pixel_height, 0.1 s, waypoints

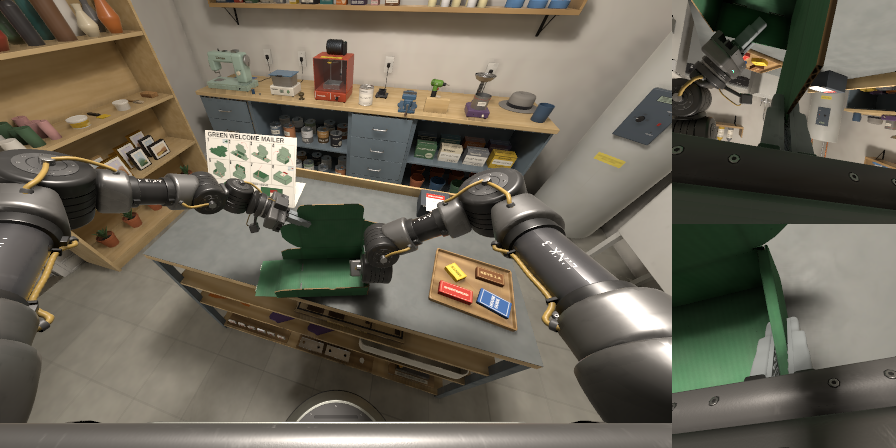R 97 665 418, -1 84 55, 100 0 3, 9. L -90 498 473, 85 53 4, -3 -2 100, 3. Base. Head 0 47. Camera 702, 0 73 68, 100 0 0

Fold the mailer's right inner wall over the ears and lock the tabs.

R362270012500501500498 L307222201498501498497 B500500501 E498497
